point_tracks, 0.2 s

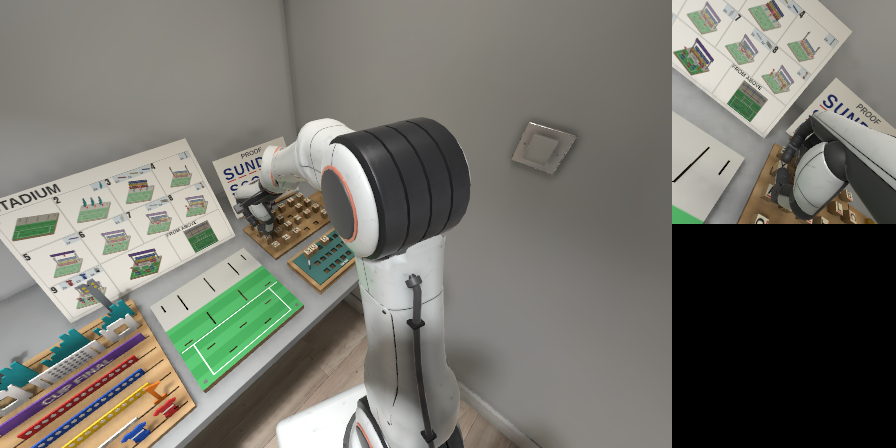R -225 11 849, 0 72 70, -72 -48 50, 1, tips 24 50 155, 26 83 157, 9 61 97, -14 57 87, -30 57 78. Camera 636, 0 -72 -70
0: (250.2, 194.7, 0.765)
1: (260.6, 228.6, 0.843)
2: (256.4, 225.1, 0.854)
3: (0.024, 0.050, 0.155)
4: (0.026, 0.083, 0.157)
5: (0.009, 0.061, 0.097)
6: (-0.014, 0.057, 0.087)
7: (-0.030, 0.057, 0.078)

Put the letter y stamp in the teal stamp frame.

0: (253.3, 185.6, 0.744)
1: (263.9, 221.2, 0.822)
2: (259.8, 217.9, 0.833)
3: (0.025, 0.056, 0.152)
4: (0.027, 0.077, 0.154)
5: (0.009, 0.061, 0.093)
6: (-0.015, 0.058, 0.083)
7: (-0.030, 0.058, 0.075)
